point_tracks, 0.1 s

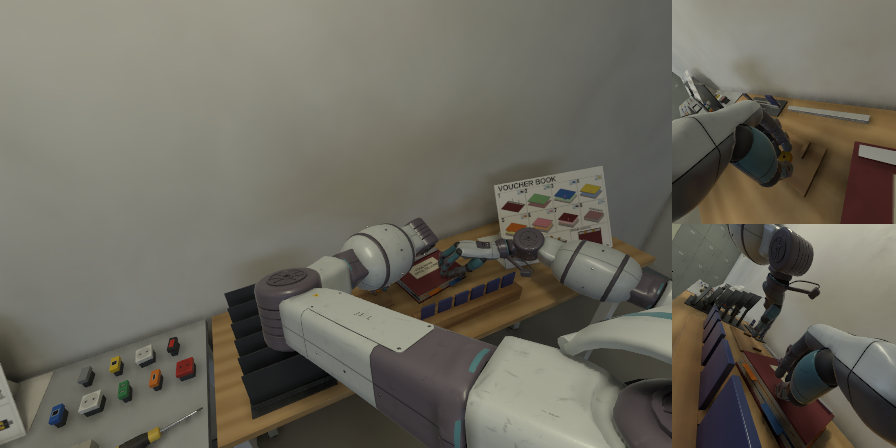R 376 158 1064, -48 65 59, -85 -51 -13, 6, tips 21 45 153, 33 71 155, 9 72 154. L 139 201 1032, 10 83 55, 96 6 -26, 15, tips 21 -41 153, 34 -76 154, 9 -76 154. Base. Camera 822, -10 -83 -55
0: (473.4, 248.5, 0.993)
1: (450.1, 271.9, 1.066)
2: (444.0, 268.1, 1.063)
3: (0.021, 0.045, 0.153)
4: (0.033, 0.071, 0.155)
5: (0.009, 0.072, 0.154)
10: (376.8, 256.3, 0.966)
11: (383.0, 285.3, 1.028)
12: (372.4, 284.1, 1.037)
13: (0.021, -0.041, 0.153)
14: (0.034, -0.076, 0.154)
15: (0.009, -0.076, 0.154)
base: (0.000, 0.000, 0.000)

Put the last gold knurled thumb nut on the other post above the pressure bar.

0: (472.8, 250.4, 0.998)
1: (451.4, 274.6, 1.071)
2: (442.0, 268.8, 1.066)
3: (0.021, 0.032, 0.155)
4: (0.034, 0.071, 0.155)
5: (0.009, 0.071, 0.154)
10: (388.2, 241.7, 0.977)
11: (391.4, 271.0, 1.041)
12: (385.3, 270.4, 1.046)
13: (0.023, -0.057, 0.148)
14: (0.032, -0.068, 0.151)
15: (0.008, -0.068, 0.151)
